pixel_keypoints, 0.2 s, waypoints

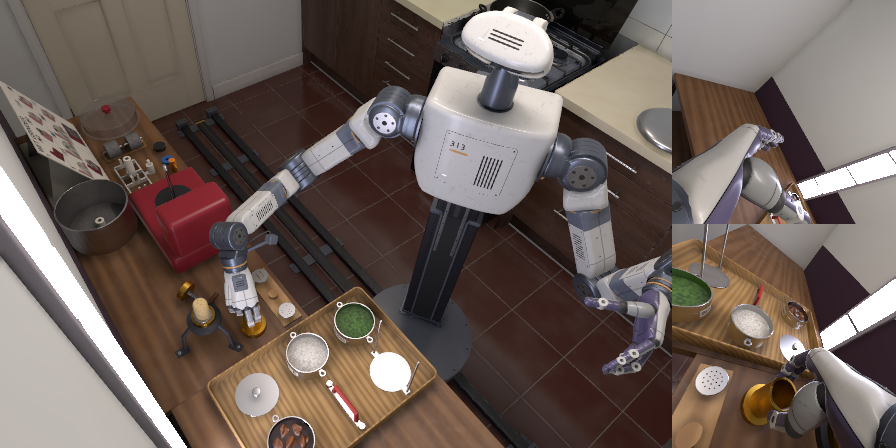R -222 226 1322, -3 63 77, 30 75 -59, 42, tips 15 16 124, 23 73 125, 6 74 125, -10 41 57, -21 41 52. L 478 196 907, -99 13 1, -11 -89 45, 96, tips 15 12 123, 21 -106 124, 4 -106 125, -13 -107 122, -28 -104 102. Base. Camera 1270, 4 -63 -77

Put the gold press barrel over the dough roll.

R405544415405578416414598425t502529493i498485497m499486496r500501499l500500500 L830649501 B500500500
